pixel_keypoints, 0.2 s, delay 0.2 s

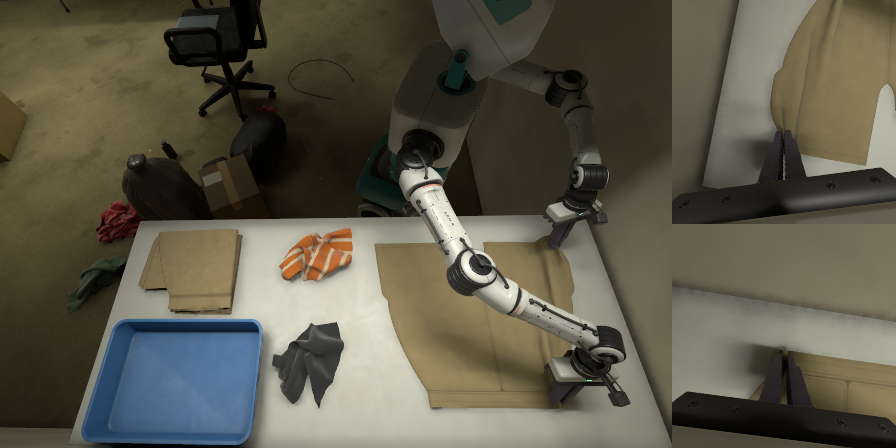R 568 446 888, 4 76 65, -100 1 4, 9. L 660 60 1049, 11 68 73, -96 26 -9, 5. Base. Camera 1869, -5 -48 -88

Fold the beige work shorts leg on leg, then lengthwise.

R736723495722758493713757493 L723476473704523472714518472 B500500500
